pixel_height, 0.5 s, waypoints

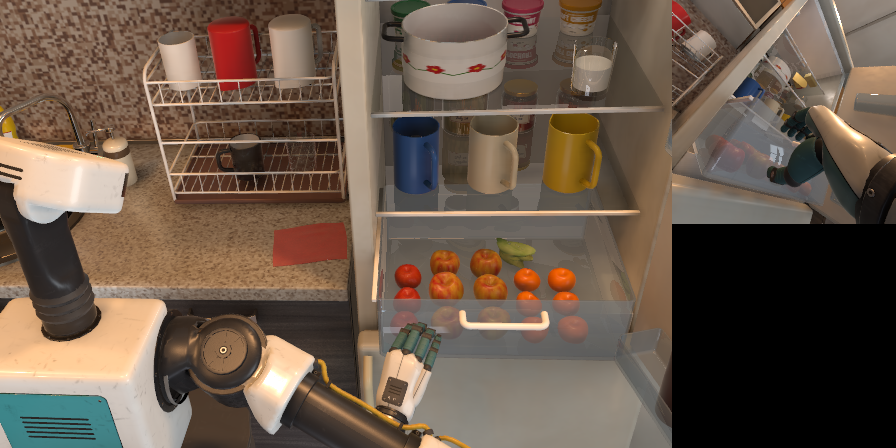R 67 918 847, 40 32 86, 16 -95 28, 60, tips 15 9 124, 21 84 126, 4 85 126, -13 85 122, -27 87 109. Camera 963, -4 60 80, 100 7 0

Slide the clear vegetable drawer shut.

R405354022493482494499t500500500r500501500l499500500
